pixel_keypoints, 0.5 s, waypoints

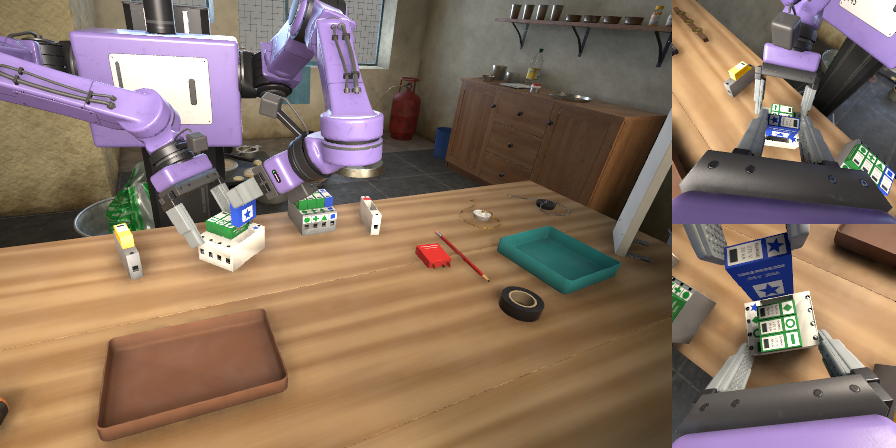R -211 6 675, 46 87 19, -43 40 -81, 89. L -141 -51 609, -77 29 56, 44 -40 80, 44. Camera 382, 7 -88 -47

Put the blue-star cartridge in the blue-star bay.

R343413501397489494359523508 L465437527421468514402485534
